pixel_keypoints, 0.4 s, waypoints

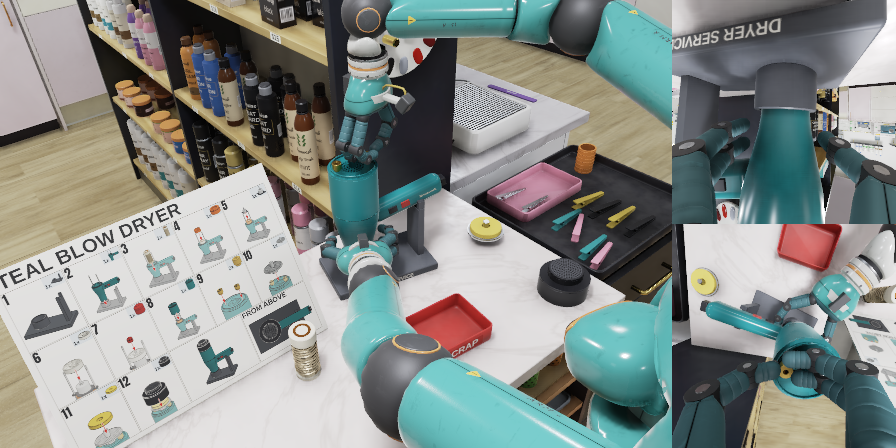R 57 -111 949, 6 79 60, -65 49 -58, 5, tips 0 -12 129, 12 7 127, -12 14 131. L 40 26 1041, -6 -29 96, -99 11 -3, 74, tips 0 46 145, 12 -45 146, -12 -46 147. Base. Camera 735, -8 -79 -60

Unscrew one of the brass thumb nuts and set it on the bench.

R532295504532391505536401504t500509495i500497499m500490495 L528555500493524500547516500t500500500i500499500m500500500 B500500500
